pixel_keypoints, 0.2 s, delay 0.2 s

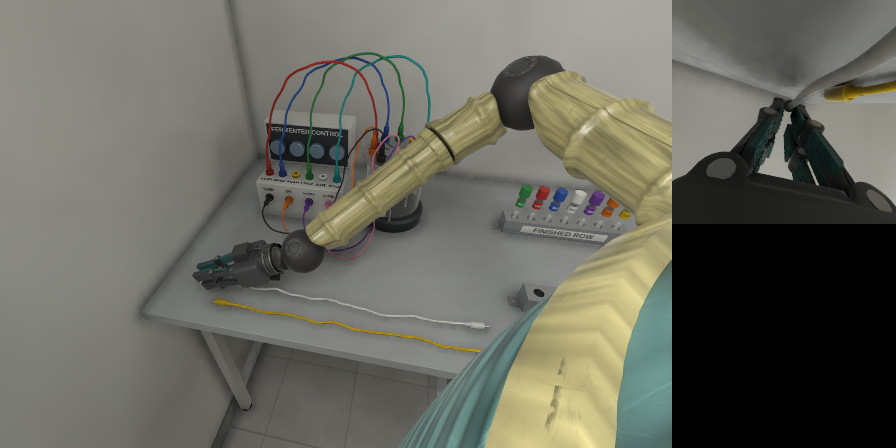R -278 112 714, -92 25 29, -5 66 -75, 12. Base. Camera 602, -1 -75 -66

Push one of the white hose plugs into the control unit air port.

R413513395362539383361553397 B500500500
